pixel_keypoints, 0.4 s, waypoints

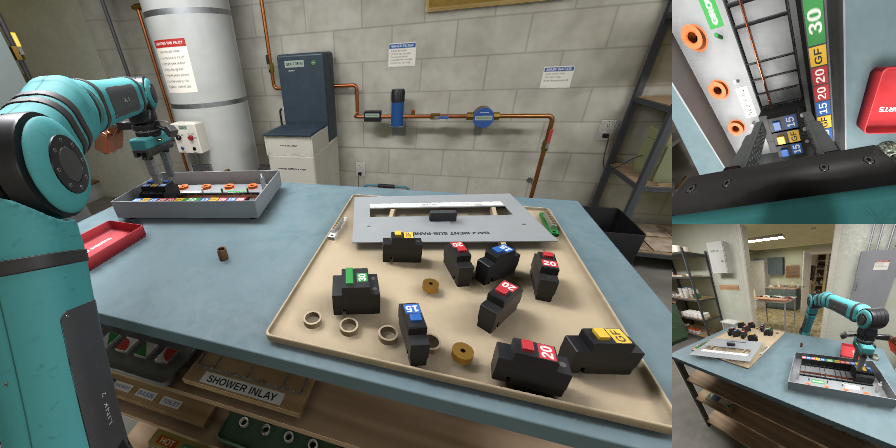R -508 -141 903, 6 87 49, -11 49 -86, 53. Base. Camera 1268, -6 -87 -49

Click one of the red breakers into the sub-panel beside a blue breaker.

R349359407369419417356433410 B500500500
